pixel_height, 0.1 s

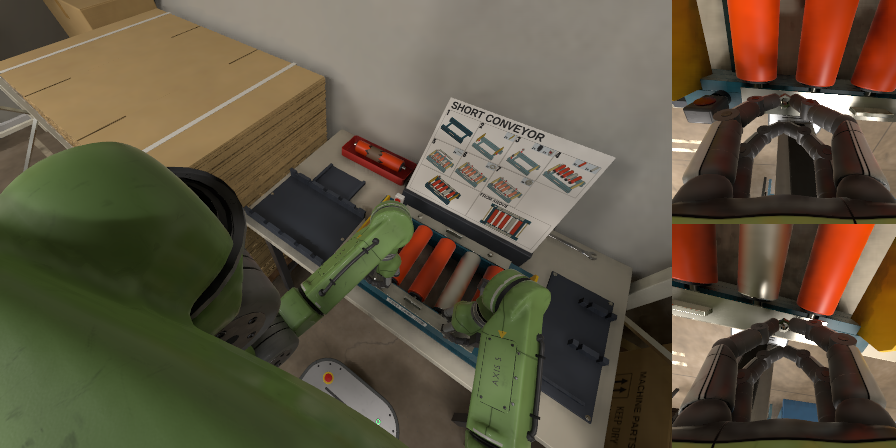R 291 682 144, 0 100 1, 92 0 -38, 8, tips 18 -11 146, 18 12 146, -18 4 146, -18 -6 145. L 106 682 288, 0 100 0, 83 0 -56, 7, tips 19 12 146, 18 -11 146, -18 -5 146, -18 6 145. Base. Camera 786, 0 83 56, 100 0 0

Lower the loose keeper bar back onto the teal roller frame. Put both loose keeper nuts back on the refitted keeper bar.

R453335097500500500492t500512495i500482492m500482490r500517491 L372279100500500500493t500488494i500518492m500518490r500482491 B500500500
